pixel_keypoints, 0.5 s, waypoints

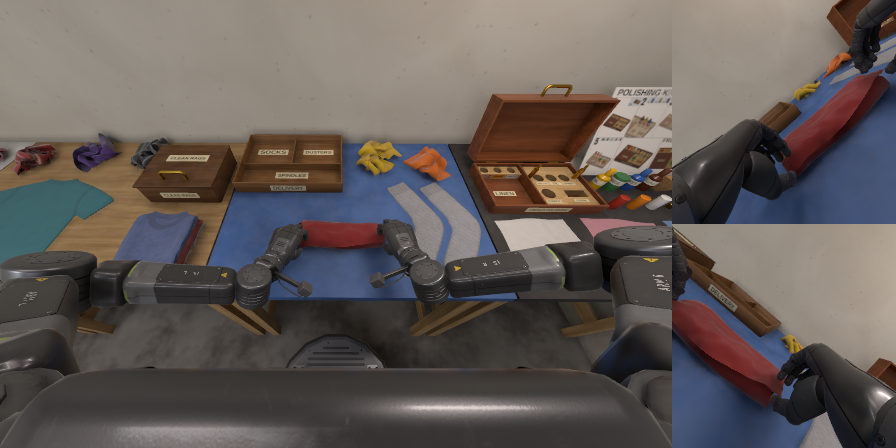R 139 44 661, -10 13 99, -17 -98 11, 23, tips 15 28 124, 21 66 125, 4 65 125, -13 65 121, -28 66 109. L -102 59 660, 14 14 98, -25 96 -10, 22, tips 15 -28 124, 21 -65 125, 4 -65 125, -12 -64 121, -28 -65 109. Base. Head 0 54. Camera 623, 0 -58 -82

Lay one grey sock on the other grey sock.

R566527459551539466549522466t500500500i500499500m500500500r500500500l500501500 L445532461458548466462523470t500500500i500499500m500499500r500498500l500497500 B500500500
